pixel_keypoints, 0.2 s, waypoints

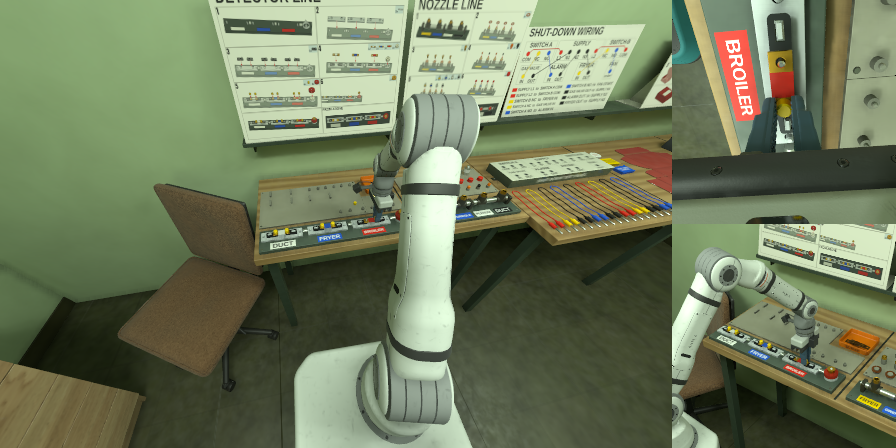R 155 -28 855, 0 69 73, -21 -71 67, 13. Camera 627, 0 -70 -72

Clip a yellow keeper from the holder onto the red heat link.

R544451504540491508538486498
